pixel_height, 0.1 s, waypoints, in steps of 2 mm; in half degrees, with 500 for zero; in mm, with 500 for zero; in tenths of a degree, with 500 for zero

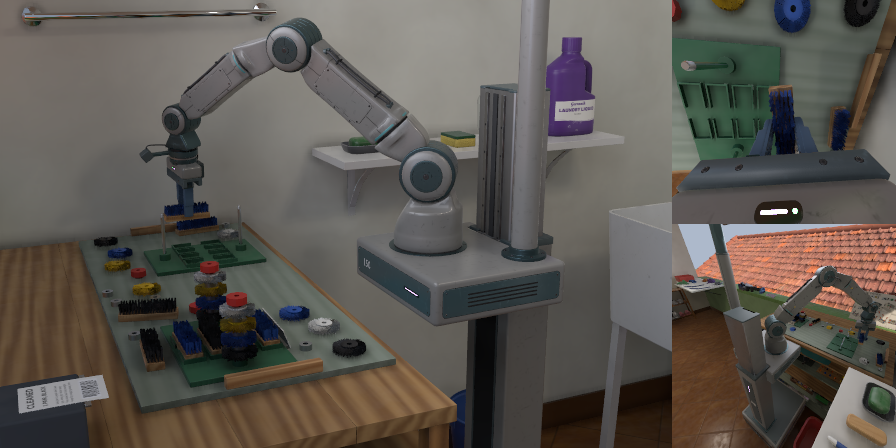R -368 473 1902, -4 99 11, -51 -11 85, 29. Base. Camera 1465, 0 26 97, 100 2 0

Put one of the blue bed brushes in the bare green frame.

R193225478501517502471 B500500500
